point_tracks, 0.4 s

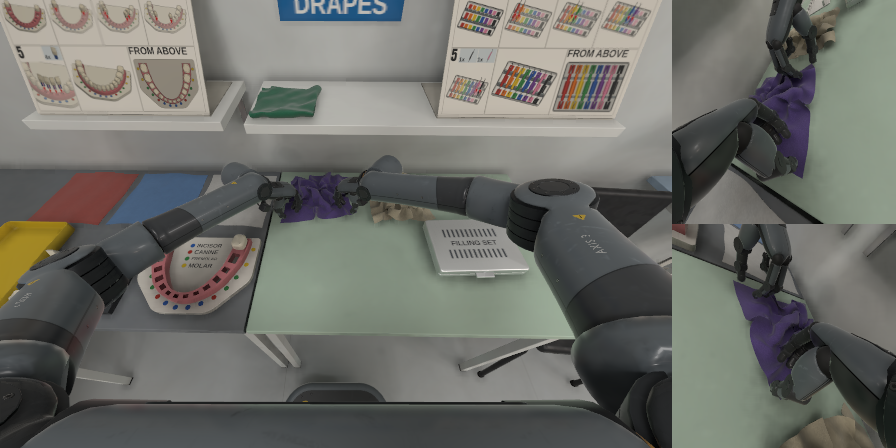R 36 -58 821, 0 61 79, -76 -51 40, 30, tips 17 24 123, 26 70 125, 6 71 124, -13 41 66. L -153 -42 807, 1 62 79, -72 54 -42, 30, tips 17 -24 123, 26 -70 124, 6 -70 124, -13 -40 67. Base. Head 0 52. Camera 1421, 0 -61 -79
0: (347.2, 178.6, 0.726)
1: (351.7, 209.4, 0.811)
2: (340.0, 202.1, 0.831)
3: (0.017, 0.024, 0.123)
4: (0.026, 0.070, 0.125)
5: (0.006, 0.071, 0.124)
6: (-0.013, 0.041, 0.066)
10: (282.1, 183.2, 0.713)
11: (282.3, 214.4, 0.797)
12: (294.4, 206.5, 0.818)
13: (0.017, -0.024, 0.123)
14: (0.026, -0.070, 0.124)
15: (0.006, -0.070, 0.124)
16: (-0.013, -0.040, 0.067)
base: (0.000, 0.000, 0.000)
head: (0.001, 0.909)

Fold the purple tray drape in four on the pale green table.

0: (347.8, 176.2, 0.727)
1: (352.2, 207.1, 0.812)
2: (340.6, 199.9, 0.832)
3: (0.017, 0.023, 0.123)
6: (-0.014, 0.040, 0.066)
10: (281.3, 183.0, 0.713)
11: (281.6, 214.2, 0.797)
12: (293.8, 206.3, 0.818)
14: (0.026, -0.070, 0.125)
